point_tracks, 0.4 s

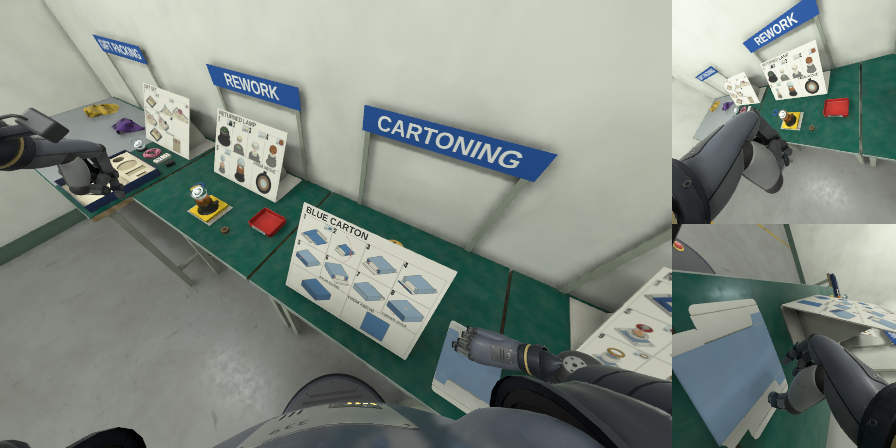R 357 330 603, 7 28 96, -99 -13 11, 31, tips 15 15 125, 15 79 126, 6 44 74, -10 40 66, -21 39 59. L -415 -58 424, 0 64 77, 10 76 -64, 0, tips 21 -44 80, 17 -48 125, 6 -43 75, -10 -40 66, -22 -39 60. Base. Head -6 50. Camera 712, 0 -64 -77
0: (494.8, 358.7, 0.488)
1: (477.6, 347.3, 0.600)
2: (457.5, 343.8, 0.606)
3: (0.015, 0.015, 0.125)
4: (0.015, 0.079, 0.126)
5: (0.006, 0.044, 0.074)
6: (-0.010, 0.040, 0.066)
7: (-0.021, 0.039, 0.059)
10: (55.6, 132.1, 0.332)
11: (113.4, 196.1, 0.418)
12: (118.9, 189.0, 0.431)
13: (0.021, -0.044, 0.080)
14: (0.017, -0.048, 0.125)
15: (0.006, -0.043, 0.075)
16: (-0.010, -0.040, 0.066)
17: (-0.022, -0.039, 0.060)
base: (0.000, 0.000, 0.000)
head: (-0.104, 0.873)

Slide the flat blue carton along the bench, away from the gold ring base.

0: (498.7, 355.9, 0.491)
1: (484.4, 347.4, 0.599)
2: (460.1, 340.9, 0.609)
3: (0.015, 0.008, 0.125)
4: (0.015, 0.085, 0.126)
7: (-0.021, 0.039, 0.060)
10: (55.6, 132.3, 0.333)
11: (113.4, 196.2, 0.418)
12: (118.9, 189.1, 0.431)
13: (0.021, -0.045, 0.080)
16: (-0.010, -0.040, 0.067)
